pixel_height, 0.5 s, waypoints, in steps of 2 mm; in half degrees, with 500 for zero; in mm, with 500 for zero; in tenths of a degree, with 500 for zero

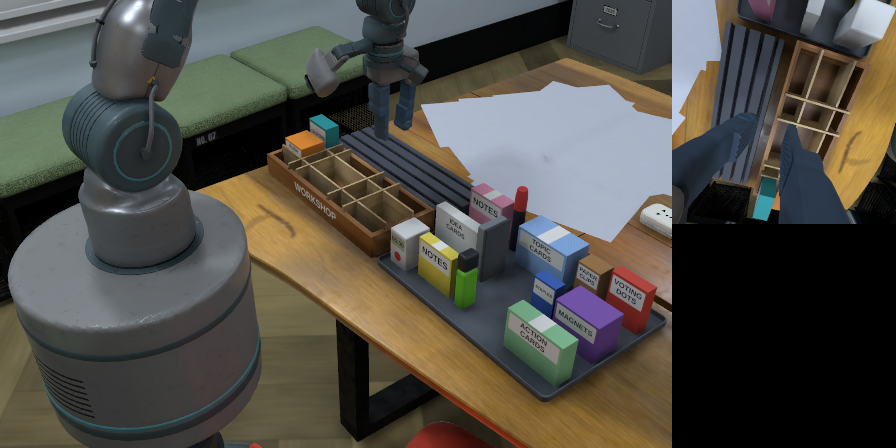R 66 642 1193, -1 100 1, -83 0 -56, 33. Base. Camera 1556, -2 58 82, 100 3 0

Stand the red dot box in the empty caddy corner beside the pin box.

R470170457499500499500 B500500500
